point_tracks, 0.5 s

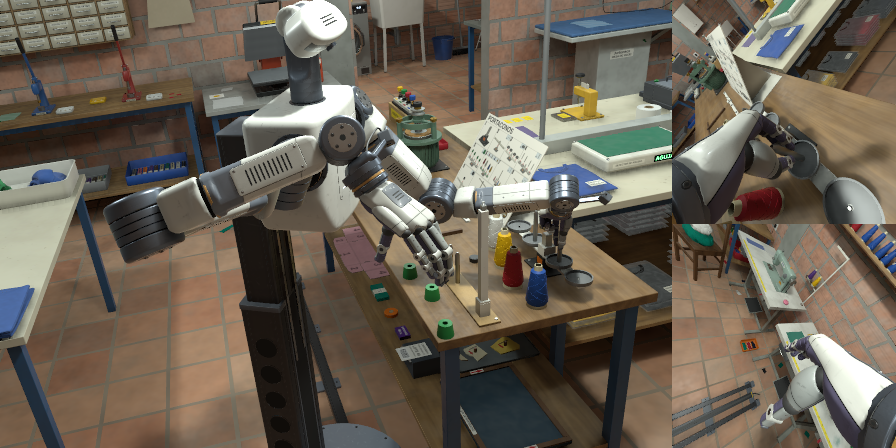R 120 62 989, 10 90 43, 82 18 -54, 96, tips 15 -12 123, 21 106 124, 4 106 125, -13 107 122, -28 104 102. L 612 50 1721, 10 90 43, -16 44 -88, 5, tips 15 -36 125, 24 -56 126, 6 -56 125, -10 -40 65, -22 -39 59. Base. Camera 976, -10 -89 -44
0: (408.0, 192.3, 0.936)
1: (379.7, 254.9, 1.020)
2: (445.3, 270.5, 0.957)
3: (0.015, -0.012, 0.123)
4: (0.021, 0.106, 0.124)
5: (0.004, 0.106, 0.125)
6: (-0.013, 0.107, 0.122)
7: (-0.028, 0.104, 0.102)
10: (561.5, 201.4, 1.669)
11: (559.8, 243.6, 1.710)
12: (558.5, 239.3, 1.732)
13: (0.015, -0.036, 0.125)
14: (0.024, -0.056, 0.126)
15: (0.006, -0.056, 0.125)
16: (-0.010, -0.040, 0.065)
17: (-0.022, -0.039, 0.059)
base: (0.000, 0.000, 0.000)

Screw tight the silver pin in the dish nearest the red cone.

0: (408.0, 192.2, 0.937)
1: (379.7, 254.8, 1.020)
2: (445.2, 270.4, 0.957)
10: (561.7, 201.5, 1.670)
11: (556.5, 242.6, 1.718)
12: (562.1, 240.5, 1.725)
13: (0.017, -0.053, 0.119)
14: (0.023, -0.046, 0.123)
15: (0.006, -0.049, 0.122)
16: (-0.010, -0.040, 0.060)
17: (-0.020, -0.039, 0.054)
